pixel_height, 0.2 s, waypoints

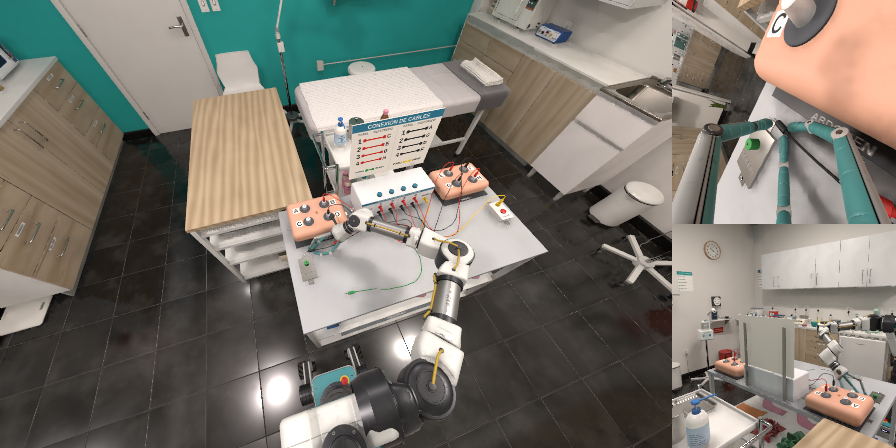R -107 958 480, -75 64 -18, 62 77 15, 22, tips 0 -26 200, 11 6 199, -11 6 200. Base. Camera 973, 0 84 55, 100 0 0

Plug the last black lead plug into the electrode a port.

R313248015500500500499t500500500i500500500m500500500 B500500500
